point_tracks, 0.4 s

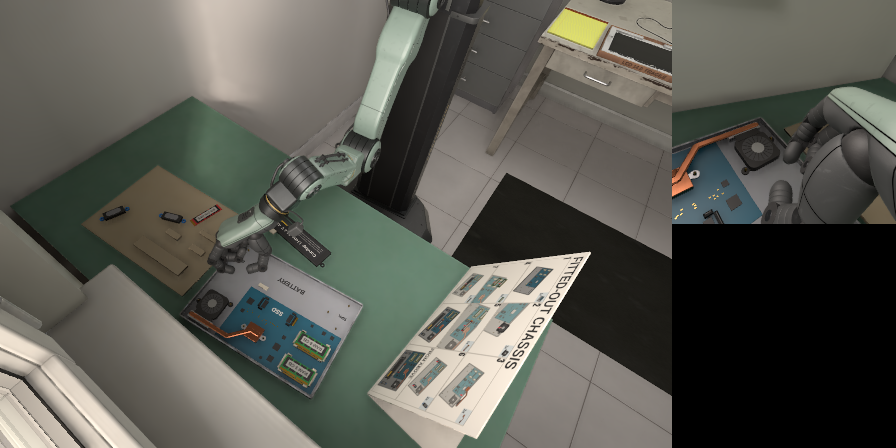R -211 107 841, -10 83 55, -99 -2 -16, 11, tips 22 35 128, 24 77 130, 8 52 89, -13 48 80. Base. Camera 836, 7 -56 -82
0: (237.8, 227.0, 0.775)
1: (247.0, 271.3, 0.844)
2: (232.7, 271.3, 0.839)
3: (0.022, 0.035, 0.128)
4: (0.024, 0.077, 0.130)
5: (0.008, 0.052, 0.089)
6: (-0.013, 0.048, 0.080)
base: (0.000, 0.000, 0.000)

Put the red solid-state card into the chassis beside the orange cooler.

0: (226.5, 196.9, 0.821)
1: (229.1, 242.1, 0.886)
2: (216.9, 237.7, 0.889)
3: (0.022, 0.034, 0.129)
